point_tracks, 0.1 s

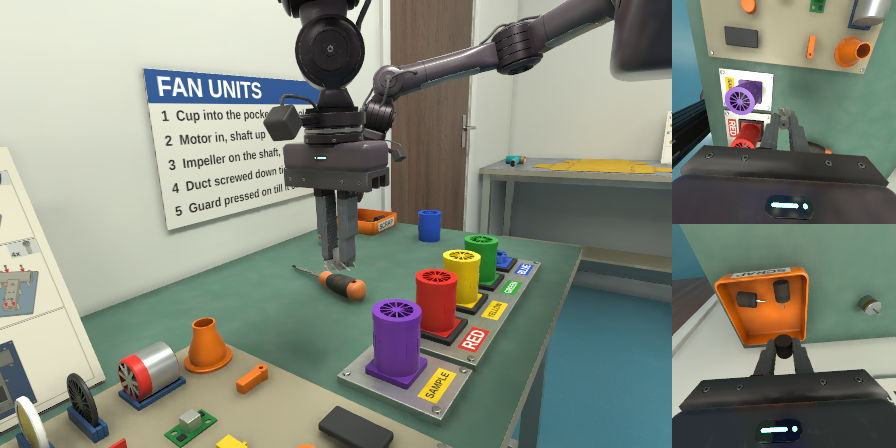R 51 -74 1025, -23 87 44, -60 23 -77, 22. L 3 29 460, 5 97 26, -81 -11 57, 14. Base. Camera 281, -4 -97 -25
0: (367.2, 150.6, 0.972)
1: (359.2, 193.1, 1.041)
2: (350.0, 196.0, 1.009)
10: (332.7, 142.7, 0.429)
11: (326.0, 245.9, 0.469)
12: (349.8, 250.2, 0.450)
base: (0.000, 0.000, 0.000)

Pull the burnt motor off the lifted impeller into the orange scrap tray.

0: (367.3, 150.4, 0.972)
1: (358.3, 193.3, 1.037)
2: (351.2, 195.5, 1.012)
10: (333.6, 142.4, 0.430)
11: (329.2, 245.9, 0.468)
12: (348.1, 249.3, 0.453)
